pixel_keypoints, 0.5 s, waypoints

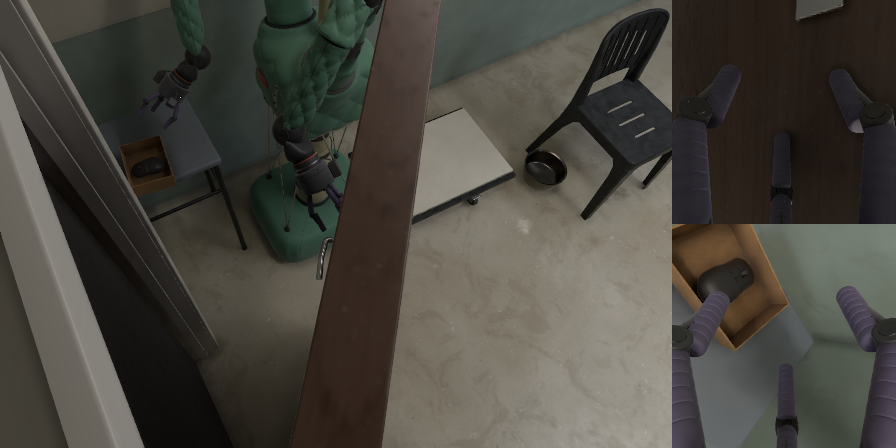R -572 -335 1584, -67 66 34, -49 -5 -87, 83. L 6 -9 1226, 47 84 26, 46 -49 74, 71. Camera 2230, 6 -47 -88

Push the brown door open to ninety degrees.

R339296500330344500304333500 L528443497558491500543522495
